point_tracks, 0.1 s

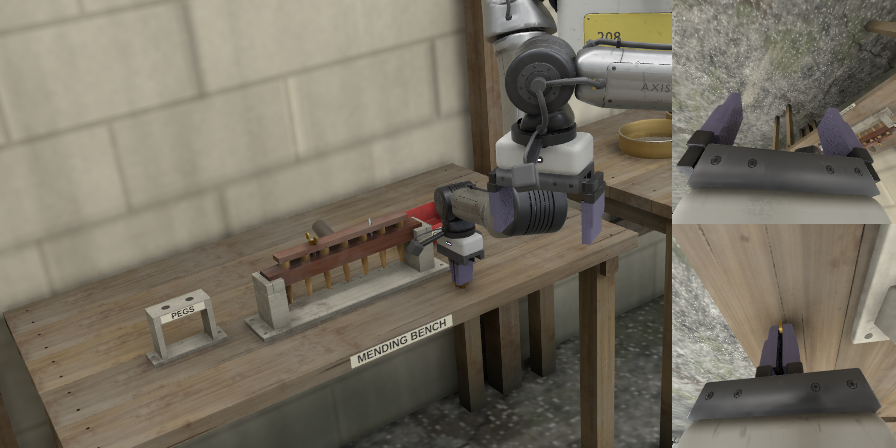R 266 111 1781, 13 91 39, -50 -28 82, 3. L 241 -2 968, 12 91 39, -82 -13 55, 94. Base. Camera 862, -13 -91 -39
0: (457.2, 223.6, 1.734)
1: (464.6, 277.4, 1.771)
2: (457.8, 273.7, 1.790)
10: (542.3, 121.1, 0.921)
11: (498.9, 215.3, 1.000)
12: (594.6, 227.7, 0.937)
base: (0.000, 0.000, 0.000)

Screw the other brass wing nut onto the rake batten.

0: (451.8, 205.1, 1.721)
1: (460.1, 258.8, 1.761)
2: (452.0, 257.0, 1.774)
10: (542.3, 121.0, 0.921)
11: (498.9, 215.2, 1.000)
12: (594.6, 227.7, 0.937)
